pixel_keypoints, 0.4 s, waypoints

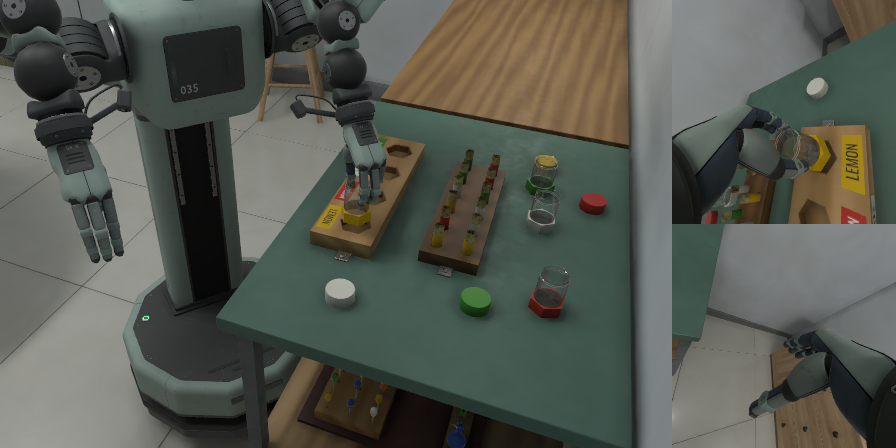R -297 5 769, -3 79 61, 48 55 -68, 81, tips 13 -10 103, 18 89 104, 3 90 105, -11 90 102. L 39 -53 1001, -2 80 61, -41 -56 72, 37, tips 13 -10 104, 20 -60 105, 5 -59 105, -9 -35 50. Base. Camera 667, 3 -79 -61

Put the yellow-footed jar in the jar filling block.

R249385499 L523361510514446504525465515t502477496i499512497m500510497r500498497 B500500500
